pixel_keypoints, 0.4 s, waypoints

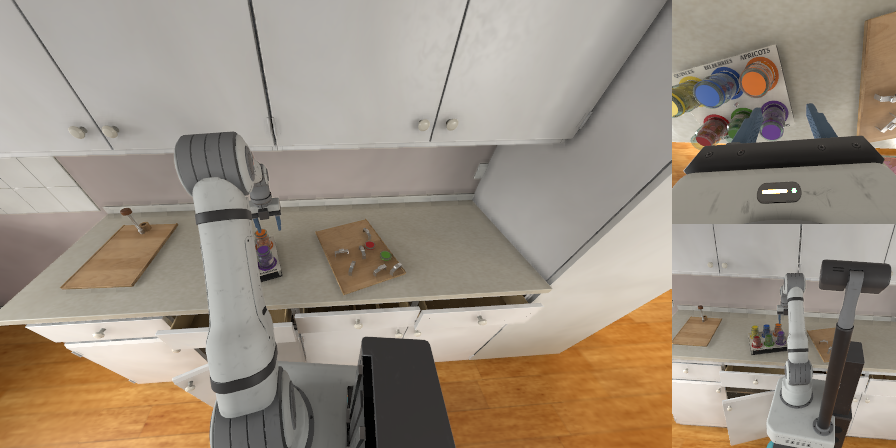R -255 16 859, 0 76 65, 98 -13 14, 64. Base. Head -87 41. Camera 742, 0 -76 -65

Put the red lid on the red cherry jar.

R468472526461510532482509515 B500500500
